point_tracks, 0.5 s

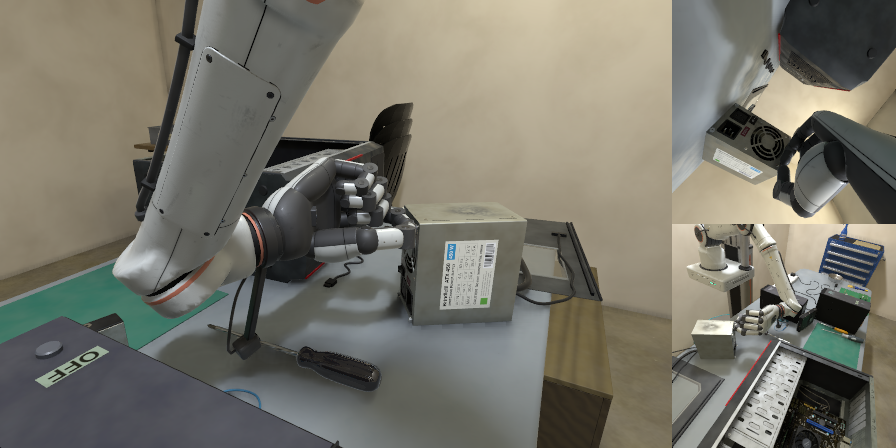R 103 0 509, 100 -1 3, -3 -40 92, 0, tips 24 54 155, 27 76 157, 9 64 89, -14 61 80, -31 59 72. Camera 314, -1 -95 -33
0: (321.9, 223.5, 0.506)
1: (417.4, 226.3, 0.500)
2: (414.1, 220.0, 0.518)
3: (0.024, 0.054, 0.155)
4: (0.027, 0.076, 0.157)
5: (0.009, 0.064, 0.089)
6: (-0.014, 0.061, 0.080)
7: (-0.031, 0.059, 0.072)

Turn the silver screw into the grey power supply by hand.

0: (322.0, 225.1, 0.507)
1: (417.4, 224.2, 0.500)
2: (413.9, 223.6, 0.520)
3: (0.024, 0.052, 0.155)
4: (0.026, 0.079, 0.157)
5: (0.009, 0.063, 0.089)
6: (-0.014, 0.061, 0.079)
7: (-0.030, 0.059, 0.072)
